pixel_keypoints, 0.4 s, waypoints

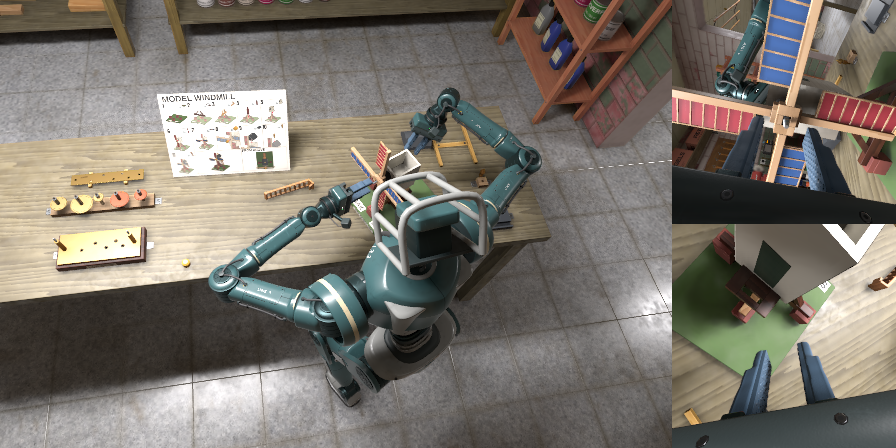R 257 -253 1584, -43 62 66, -90 -27 -33, 28. L 95 -114 1451, 83 -45 31, -8 46 88, 40. Base. Camera 1472, 7 -46 -88

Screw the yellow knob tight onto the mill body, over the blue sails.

R595346500 L495471498526453498529437498 B500500500
